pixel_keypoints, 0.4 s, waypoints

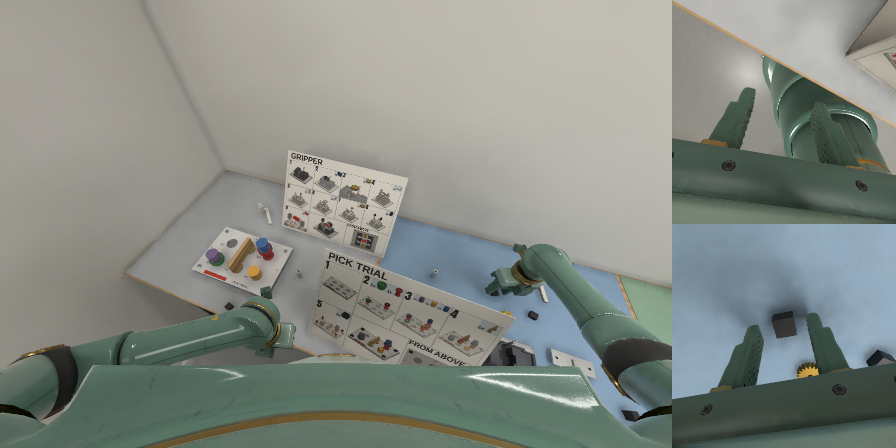R 524 216 728, -2 60 80, 100 4 -1, 42. L -152 308 584, -1 60 80, 100 6 -4, 54. Base. Head 0 53. Camera 738, 0 -60 -80

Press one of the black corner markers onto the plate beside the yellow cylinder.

R681577512647598511667599511 L430660500 B500500500 E501500
